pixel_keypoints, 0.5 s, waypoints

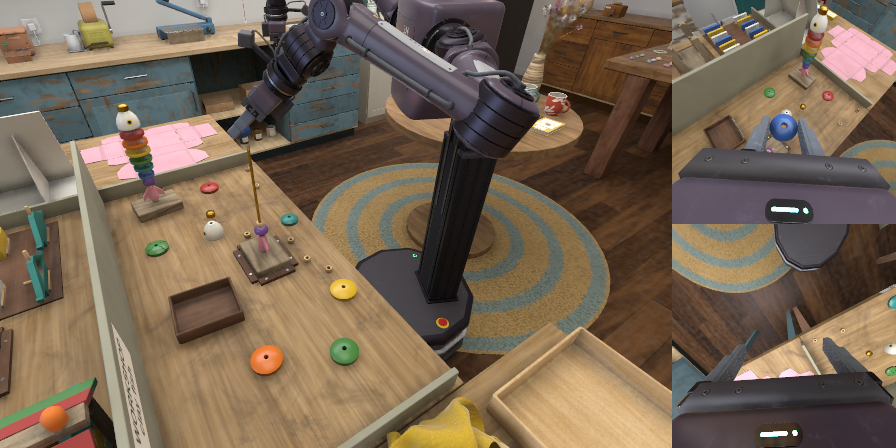R -174 -504 1162, -1 79 62, 12 61 -78, 110. L -190 -194 739, -69 46 56, 23 -60 77, 39. Camera 626, 0 -79 -61

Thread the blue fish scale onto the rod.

R440194500444250500444267500 L449308454416360456405378460
